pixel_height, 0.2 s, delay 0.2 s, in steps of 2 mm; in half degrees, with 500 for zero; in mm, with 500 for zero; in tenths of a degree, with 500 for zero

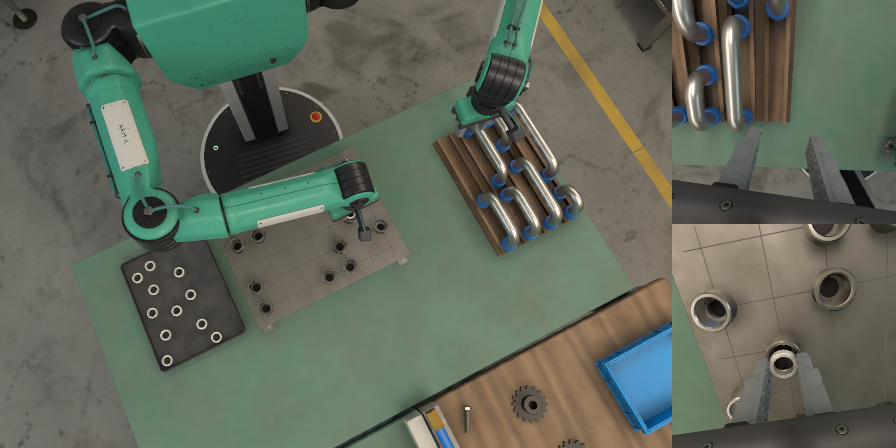R 24 1113 301, -1 100 0, -90 -1 -44, 24. L 290 1004 464, 0 100 0, -95 0 -31, 42. Base. Camera 2081, -1 97 24, 100 1 0

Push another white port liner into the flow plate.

R349212479500500500494 L470127538 B500500500
